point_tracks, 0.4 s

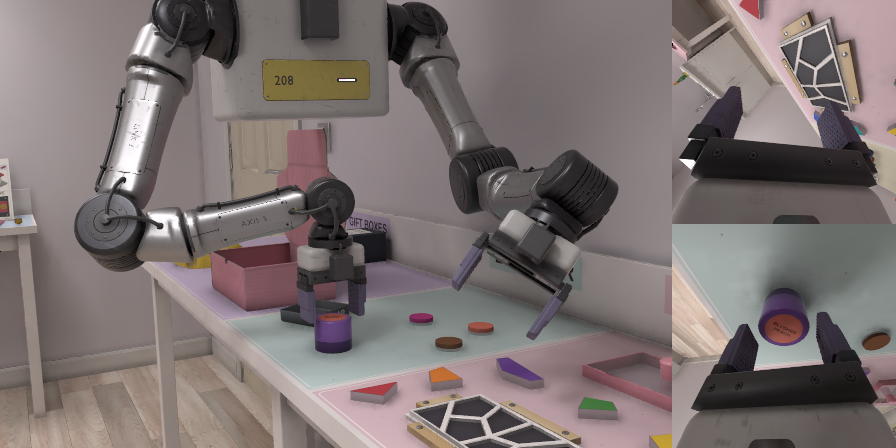R -5 135 1113, 3 99 13, 90 -9 42, 73. L 193 94 840, -59 79 -15, 79 53 -31, 94. Base. Camera 1165, -3 -99 -13
0: (329.2, 233.7, 1.097)
1: (304.5, 313.0, 1.093)
2: (357.9, 304.8, 1.133)
10: (551.7, 221.9, 0.858)
11: (538.8, 329.3, 0.822)
12: (456.4, 275.2, 0.857)
base: (0.000, 0.000, 0.000)

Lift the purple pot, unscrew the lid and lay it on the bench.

0: (329.5, 247.0, 1.100)
1: (317.0, 324.2, 1.105)
2: (346.6, 319.4, 1.127)
10: (550.3, 237.3, 0.856)
11: (515.8, 336.5, 0.811)
12: (446.2, 273.8, 0.869)
